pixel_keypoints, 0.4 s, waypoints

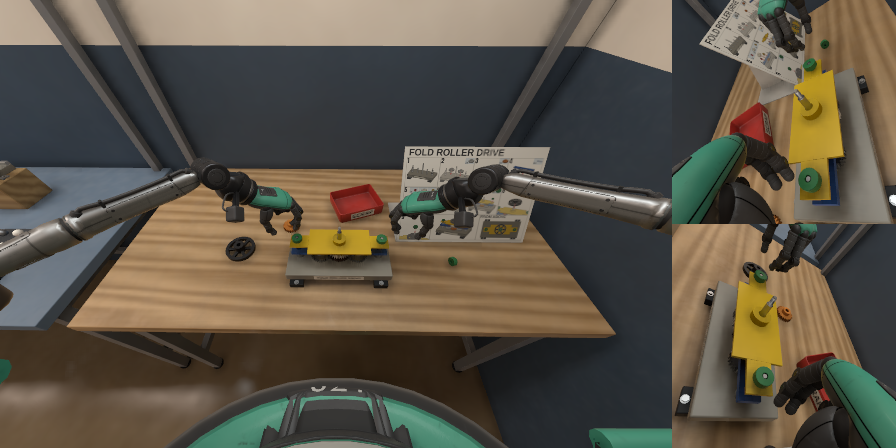R 188 20 586, 2 67 74, -87 -35 34, 38, tips 15 20 125, 23 73 125, 6 73 126, -10 40 65, -22 39 59. L -136 9 588, -1 66 75, -89 34 -30, 40, tips 15 -19 124, 24 -74 125, 6 -74 125, -10 -40 65, -22 -39 59. Base. Head 0 47. Camera 605, 0 -66 -75

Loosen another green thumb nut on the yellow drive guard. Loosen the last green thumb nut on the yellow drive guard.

R557455492558513497540504489t500500500i500500500m501499500r500500500l501500499 L451456494446513495471501495t500500500i500500500m500501500r500500500l500500500 B500500500 E500499
